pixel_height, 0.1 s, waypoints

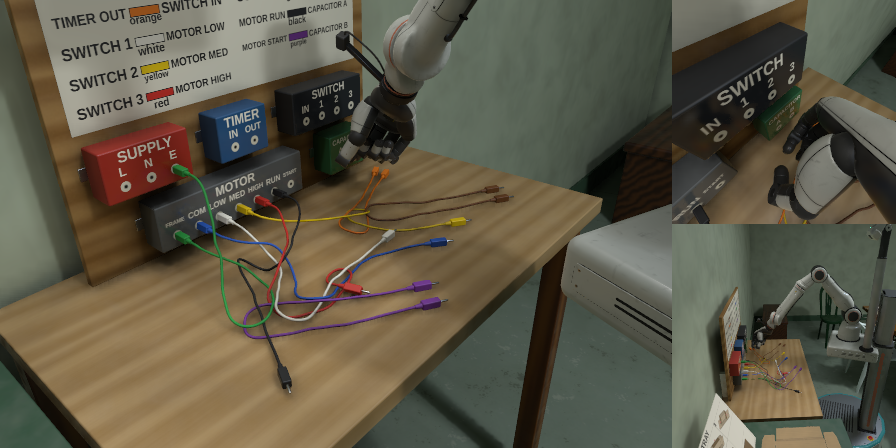R 2 420 1007, -54 84 -6, 30 26 92, 10, tips 24 44 155, 25 89 157, 9 62 105, -14 57 94, -30 55 85. Base. Camera 497, -2 48 88, 100 4 0

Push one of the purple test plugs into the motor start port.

R364157077505478500501t500500499i500500499m500501500r500501499l500500500 B500500500
